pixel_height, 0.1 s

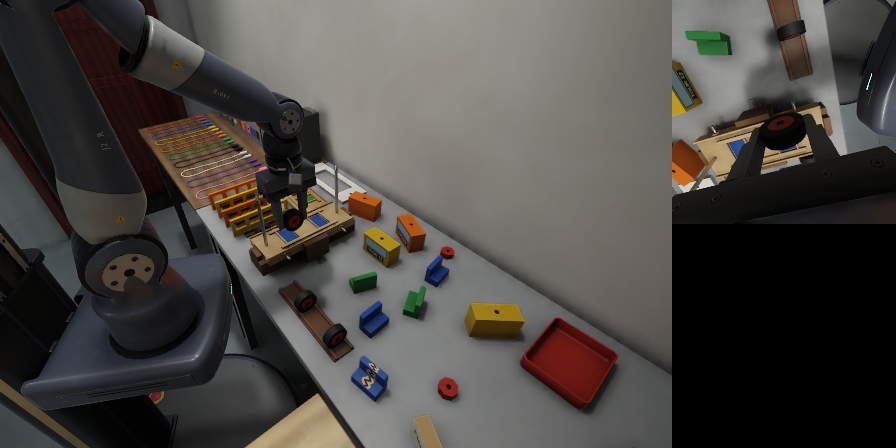R -104 426 567, 0 100 0, -80 0 -60, 46. Base. Camera 594, -1 62 79, 100 2 0

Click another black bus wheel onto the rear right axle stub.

R294198184500500500491 B500500500
